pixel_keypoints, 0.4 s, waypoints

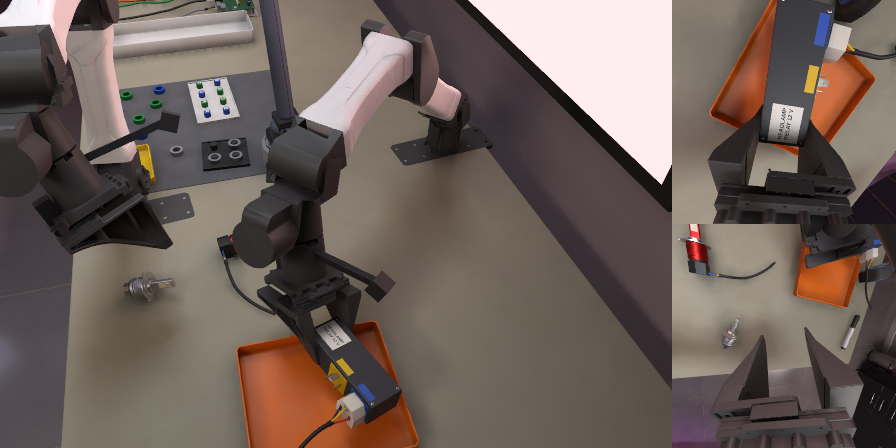R -224 13 738, 40 79 47, 55 21 -81, 52. L -5 158 751, 9 92 38, -80 29 -52, 48. Camera 699, 1 -72 -69

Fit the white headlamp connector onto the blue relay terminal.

R265396500314506498331523503 L486578515477714517513687510
